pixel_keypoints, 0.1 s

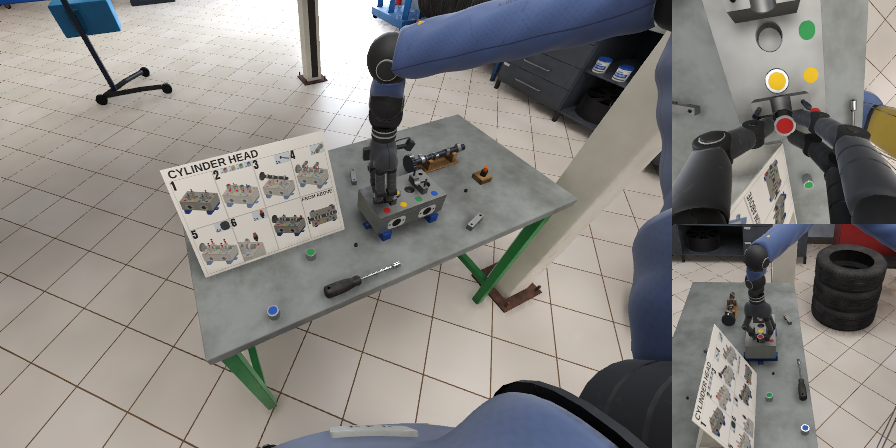R 122 -89 853, 4 69 73, 21 71 -68, 18, tips 0 -23 176, 15 20 178, -15 16 177. Base. Head -12 49. Camera 1539, 0 -65 -76

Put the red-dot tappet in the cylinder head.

R544400502540449496542457508t500510496i500492498m500493498 B500500500
